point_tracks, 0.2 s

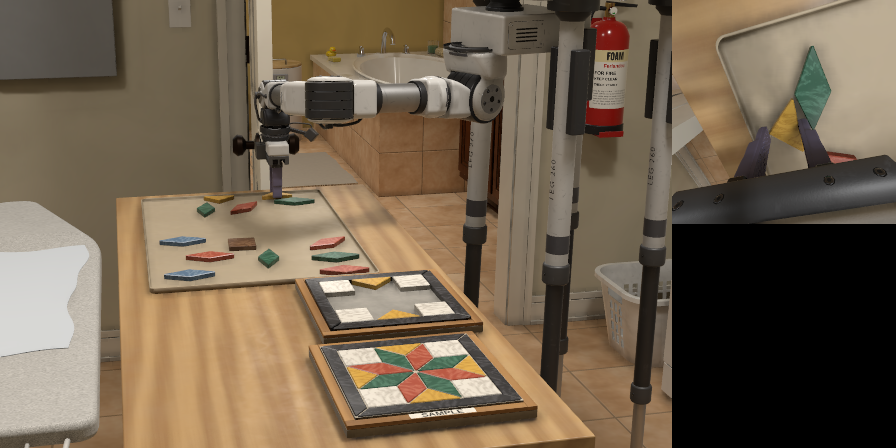R -139 -79 2394, -1 95 30, 19 29 -94, 36. Base. Camera 655, 0 -96 -29
0: (274.3, 138.3, 2.358)
1: (273.3, 185.8, 2.421)
2: (276.6, 192.2, 2.368)
base: (0.000, 0.000, 0.000)

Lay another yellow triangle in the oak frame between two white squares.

0: (278.4, 132.4, 2.331)
1: (276.8, 180.9, 2.390)
2: (281.2, 186.6, 2.343)
